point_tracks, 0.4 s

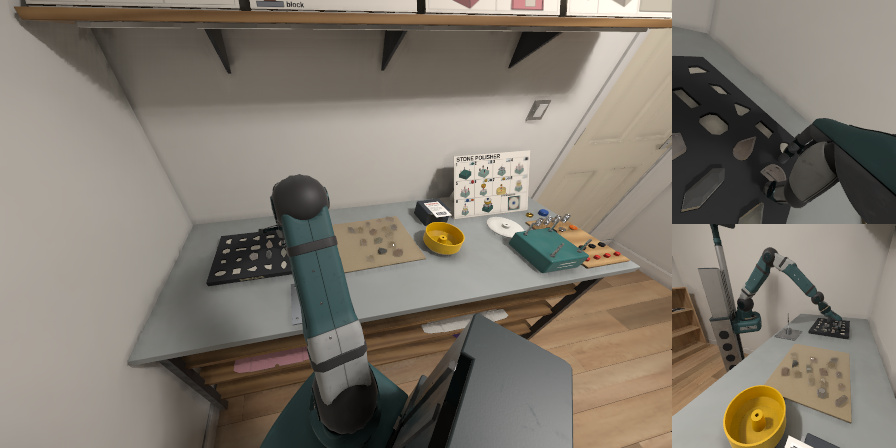R -222 69 942, -9 79 61, -24 -61 75, 18, tips 16 23 124, 16 70 126, 7 43 71. Base. Head -51 39. Camera 1443, 0 -78 -63
0: (280.4, 216.4, 0.868)
1: (282.4, 242.4, 0.927)
2: (281.8, 236.3, 0.956)
3: (0.016, 0.023, 0.124)
4: (0.016, 0.070, 0.126)
5: (0.007, 0.043, 0.071)
base: (0.000, 0.000, 0.000)
head: (-0.891, 0.680)

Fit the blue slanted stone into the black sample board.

0: (282.7, 211.1, 0.857)
1: (284.7, 237.7, 0.917)
2: (284.3, 231.9, 0.945)
3: (0.016, 0.023, 0.125)
4: (0.015, 0.069, 0.125)
5: (0.006, 0.043, 0.074)
head: (-0.890, 0.681)
